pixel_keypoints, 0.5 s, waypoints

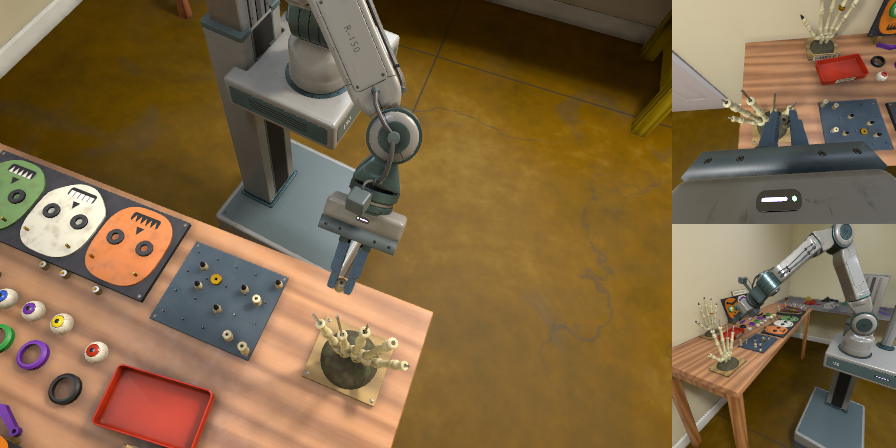R 9 84 677, -31 90 31, -93 -36 13, 14. Base. Camera 871, 3 -48 -88

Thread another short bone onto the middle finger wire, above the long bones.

R579476398553603405538595402 B500500500
